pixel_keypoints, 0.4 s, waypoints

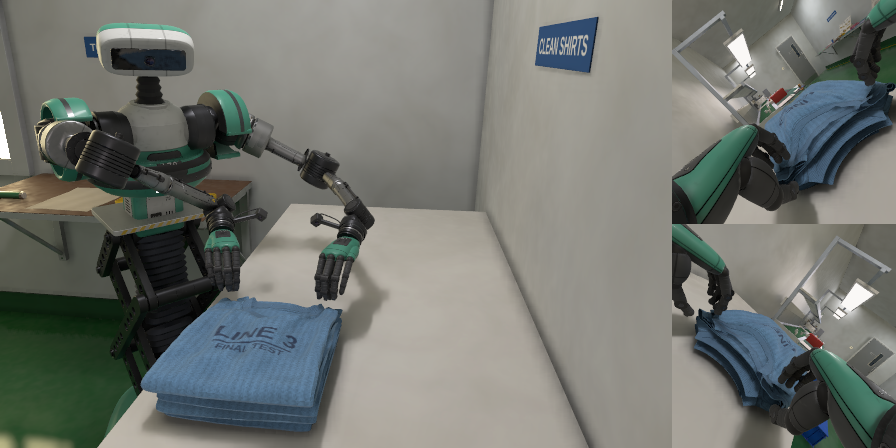R -232 138 1154, 11 99 -12, 22 -14 -97, 32, tips 15 23 124, 21 69 125, 5 70 125, -13 71 122, -27 73 109. L -22 152 1122, -16 98 -10, 32 15 94, 33, tips 15 -22 124, 21 -69 125, 5 -72 125, -13 -69 122, -28 -71 109. Base. Camera 589, 0 -95 -32

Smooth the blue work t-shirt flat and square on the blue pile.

R394503502398583491398579497t500501500i501500500m499500500r500500500l500499500 L499514502492595492485591498t500499500i500499500m499502500r500498500l500498500 B500500500
